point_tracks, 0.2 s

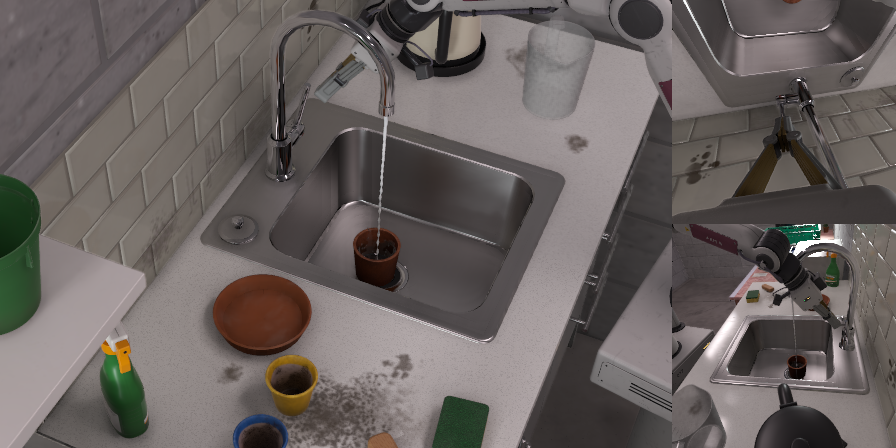R -17 -223 1879, -60 49 63, -26 63 -73, 0. Camera 2241, 2 -70 -71
0: (369.0, 47.6, 1.803)
1: (326.3, 86.7, 1.886)
2: (323.2, 93.1, 1.871)

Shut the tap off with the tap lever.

0: (366.7, 51.9, 1.810)
1: (324.4, 90.7, 1.893)
2: (321.2, 97.2, 1.878)
